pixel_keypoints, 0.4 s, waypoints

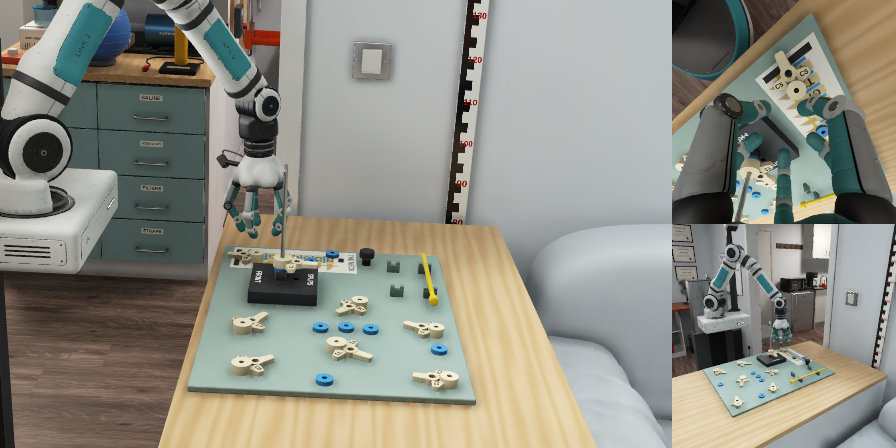R -152 2 1971, 0 94 34, 100 1 0, 59, tips 0 -37 147, 36 -11 147, 22 30 147, -22 31 147, -36 -11 147. Base. Camera 802, 6 -94 -35

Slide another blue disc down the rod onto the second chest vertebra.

R473428516454510516489512517i500500500m500500500r500500500l500500500 B500500500
